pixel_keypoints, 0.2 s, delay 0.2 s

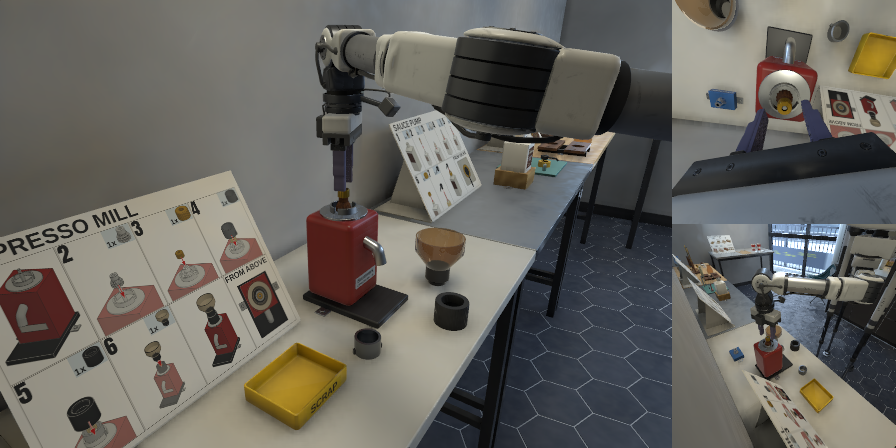R 14 -80 794, 1 93 37, -23 36 -90, 48. Camera 471, -1 -93 -38

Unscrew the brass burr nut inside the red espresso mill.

R506347509510439502503453514
